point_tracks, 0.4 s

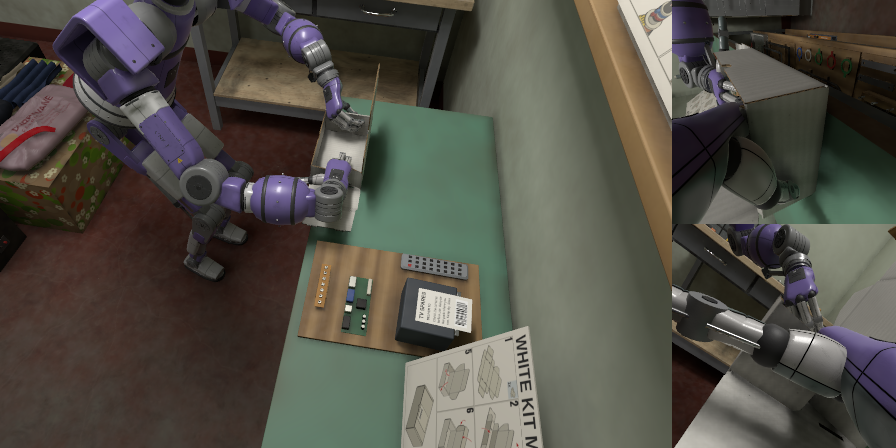R -2 -122 1230, 6 15 99, 19 -97 13, 89, tips 122 2 32, 21 104 125, 5 107 125, -12 107 121. L 61 -298 1293, 79 46 41, 28 -86 43, 10, tips 15 -35 125, 21 -62 126, 4 -57 126, -12 -53 122. Base. Camera 1674, 5 -58 -81
0: (331.5, 167.9, 1.111)
1: (330.6, 198.1, 1.223)
2: (337.9, 161.0, 1.237)
3: (0.122, 0.002, 0.032)
4: (0.021, 0.104, 0.125)
5: (0.005, 0.107, 0.125)
6: (-0.012, 0.107, 0.121)
10: (323.1, 99.0, 1.244)
11: (356.9, 118.4, 1.299)
12: (354.2, 126.2, 1.286)
13: (0.015, -0.035, 0.125)
14: (0.021, -0.062, 0.126)
15: (0.004, -0.057, 0.126)
16: (-0.012, -0.053, 0.122)
base: (0.000, 0.000, 0.000)

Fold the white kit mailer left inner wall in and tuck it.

0: (331.6, 169.8, 1.119)
1: (330.4, 197.5, 1.231)
2: (336.9, 165.9, 1.245)
3: (0.122, 0.000, 0.032)
4: (0.021, 0.099, 0.126)
5: (0.005, 0.104, 0.125)
10: (323.4, 99.7, 1.246)
11: (356.6, 120.4, 1.300)
12: (354.9, 125.6, 1.291)
13: (0.020, -0.072, 0.105)
14: (0.020, -0.039, 0.116)
15: (0.005, -0.045, 0.119)
